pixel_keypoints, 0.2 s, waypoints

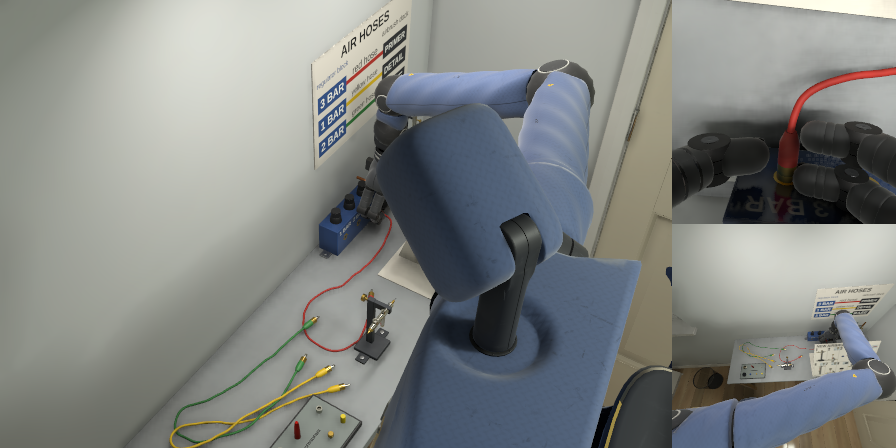R 109 -31 2016, -6 71 71, -52 58 -63, 17, tips 0 -21 159, 15 20 160, -15 17 158. Base. Camera 1391, -1 -73 -68

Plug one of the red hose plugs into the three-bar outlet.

R544420491543466493534481491t500499499i500501500m500510503 B500500500
